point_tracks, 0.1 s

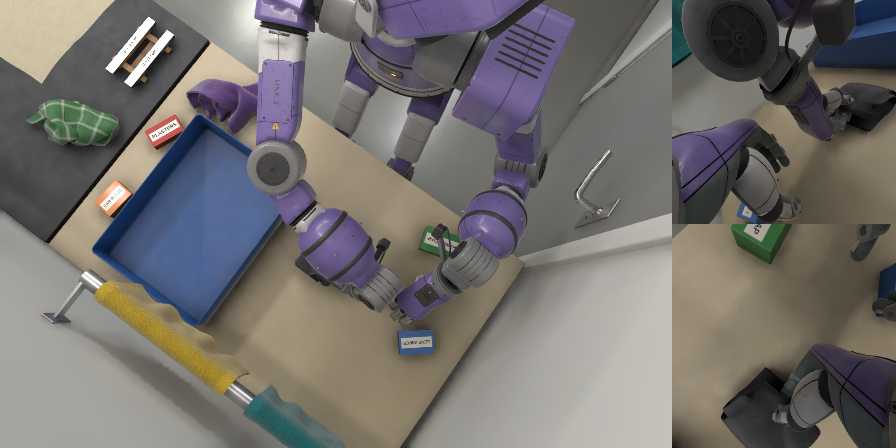R -3 95 1266, -73 -27 63, 51 41 76, 4, tips 14 36 125, 17 55 125, 3 54 125, -13 50 122. L 153 151 1209, 0 15 99, 78 -62 9, 40, tips 15 -19 124, 21 -75 125, 4 -75 125, -12 -75 122. Base. Camera 1302, 0 -15 -99
0: (375.8, 284.8, 1.190)
1: (330.8, 264.4, 1.257)
2: (336.2, 268.2, 1.275)
3: (0.014, 0.036, 0.125)
4: (0.017, 0.055, 0.125)
5: (0.003, 0.054, 0.125)
6: (-0.013, 0.050, 0.122)
10: (415.9, 293.5, 1.091)
11: (419.0, 286.1, 1.212)
12: (396.9, 304.3, 1.207)
13: (0.015, -0.019, 0.124)
14: (0.021, -0.075, 0.125)
15: (0.004, -0.075, 0.125)
16: (-0.012, -0.075, 0.122)
base: (0.000, 0.000, 0.000)

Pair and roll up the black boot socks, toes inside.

0: (375.0, 283.9, 1.186)
1: (331.7, 264.7, 1.259)
2: (336.6, 268.1, 1.274)
3: (0.018, 0.067, 0.111)
4: (0.020, 0.037, 0.117)
5: (0.004, 0.047, 0.121)
6: (-0.012, 0.050, 0.122)
10: (415.9, 293.5, 1.091)
11: (418.9, 286.1, 1.212)
12: (396.9, 304.3, 1.207)
